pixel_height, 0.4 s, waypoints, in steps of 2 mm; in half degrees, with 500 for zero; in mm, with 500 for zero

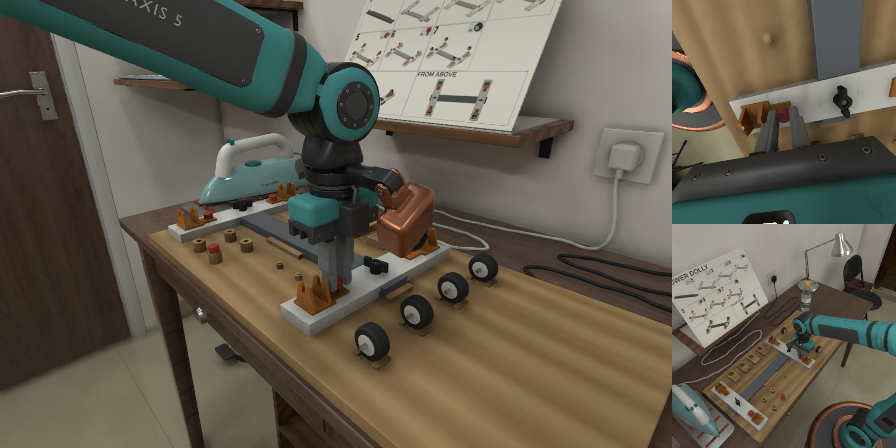R -5 264 455, 0 100 0, 74 0 67, 16. Camera 1084, -1 38 93, 100 2 0

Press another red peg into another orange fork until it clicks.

R336289400500500500484
